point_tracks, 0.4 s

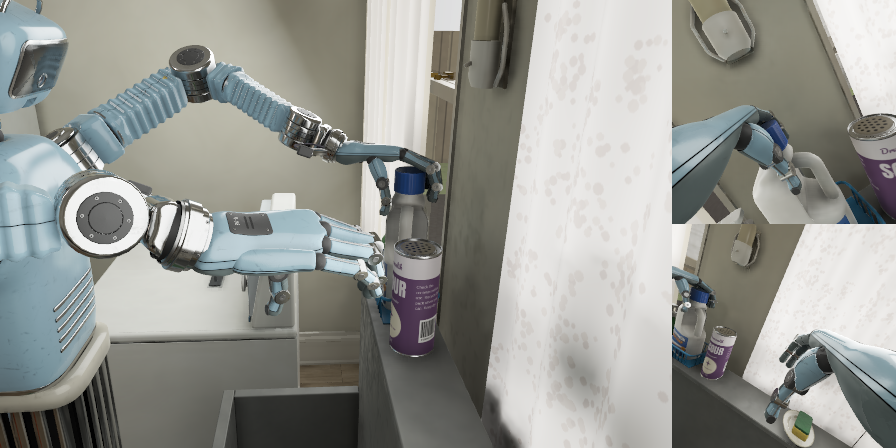R -21 72 587, 15 76 63, 94 -30 14, 86, tips 17 38 127, 25 141 127, 6 141 128, -11 141 122, -28 144 106. L 132 -43 987, 27 96 11, -95 25 16, 75, tips 16 -44 128, 25 -137 127, 7 -134 127, -12 -134 123, -27 -133 107. Camera 518, 1 -94 -35
0: (294.7, 203.2, 0.512)
1: (270.4, 303.6, 0.580)
2: (360.9, 273.0, 0.595)
3: (0.017, 0.038, 0.127)
4: (0.025, 0.141, 0.127)
5: (0.006, 0.141, 0.128)
6: (-0.011, 0.141, 0.122)
7: (-0.028, 0.144, 0.106)
10: (389.0, 137.5, 0.973)
11: (381.2, 206.8, 0.994)
12: (430.9, 193.4, 0.979)
13: (0.016, -0.044, 0.128)
14: (0.025, -0.137, 0.127)
15: (0.007, -0.134, 0.127)
16: (-0.012, -0.134, 0.123)
17: (-0.027, -0.133, 0.107)

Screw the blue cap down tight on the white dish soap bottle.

0: (294.6, 203.2, 0.512)
1: (270.2, 303.7, 0.580)
2: (361.0, 273.0, 0.595)
5: (0.006, 0.140, 0.128)
10: (389.0, 137.4, 0.973)
11: (382.1, 206.5, 0.994)
12: (430.4, 193.3, 0.979)
14: (0.024, -0.134, 0.127)
17: (-0.028, -0.136, 0.107)
